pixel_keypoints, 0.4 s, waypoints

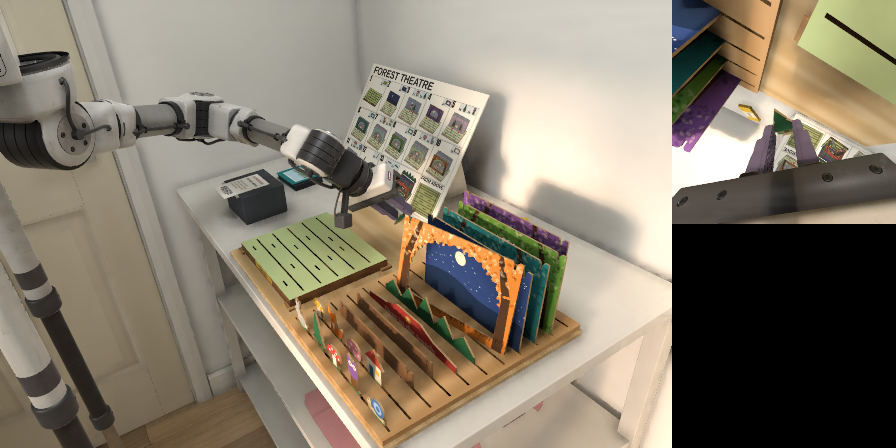R 124 -25 998, 67 42 61, -73 26 63, 23. Base. Camera 591, -9 -86 -50

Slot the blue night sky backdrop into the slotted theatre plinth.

R505452470554483483540503467 B500500500
